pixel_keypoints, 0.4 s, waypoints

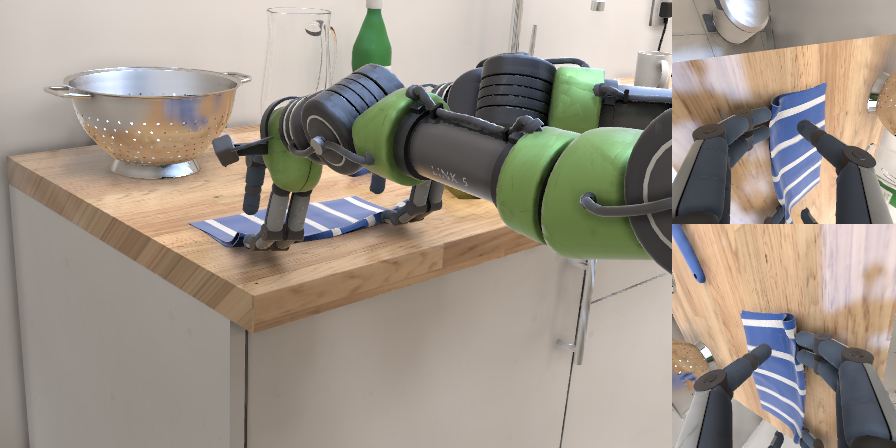R 63 -32 1041, -35 63 69, 47 76 -46, 27, tips 0 -23 146, 12 21 146, -12 21 146. L -84 -4 942, -36 63 69, -30 -78 55, 29, tips 0 23 145, 12 -22 146, -12 -22 146. Camera 332, 4 -95 -32

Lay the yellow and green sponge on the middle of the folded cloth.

R603309482539380493577464474t500475500i500525500m500525500 L464331480419421485433484478t500506500i500494500m500495500
